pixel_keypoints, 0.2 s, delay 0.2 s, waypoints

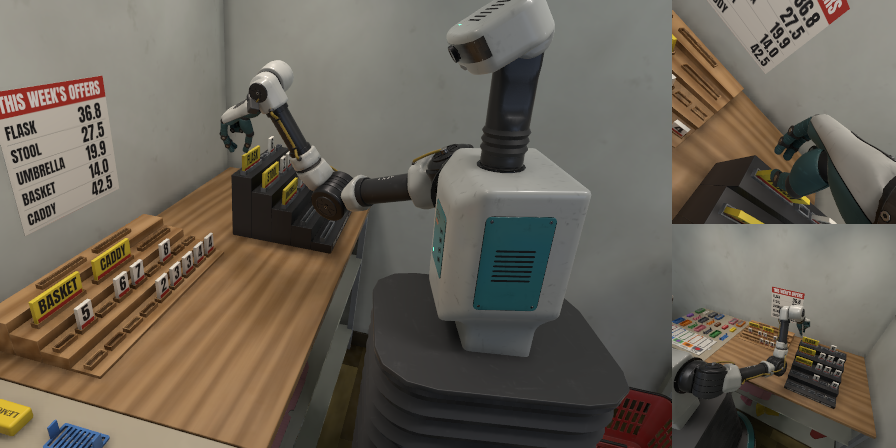R -258 -205 1139, -5 75 66, -97 -19 13, 19, tips 15 30 125, 24 64 126, 6 64 125, -10 41 64, -22 39 58. Base. Camera 619, 9 -89 -44

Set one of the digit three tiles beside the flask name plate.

R385343465400407469383404470t500499501i500500500m500500500r500500500l500500501 B500500500
